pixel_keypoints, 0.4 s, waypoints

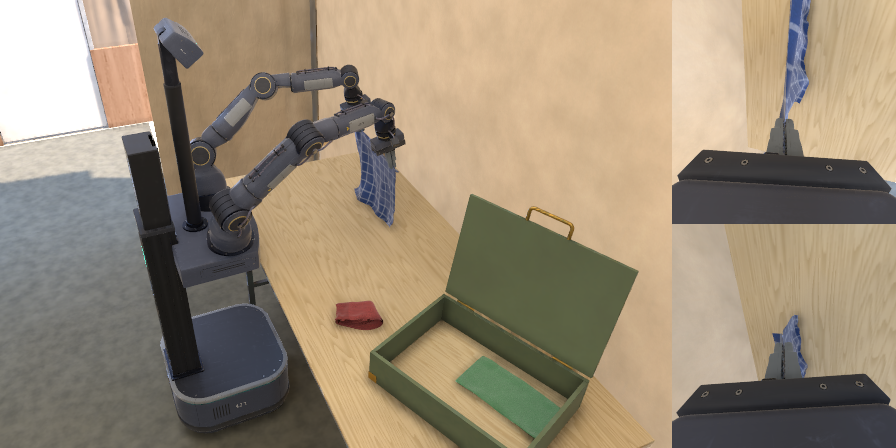R 198 -212 2144, 21 74 64, -90 40 -17, 2. L 96 -372 2341, 21 74 64, -90 40 -16, 2. Base. Camera 1387, 0 -81 -59

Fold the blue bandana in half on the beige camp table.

R531384498537426497529429495 L500331498499373496507370498 B500500500
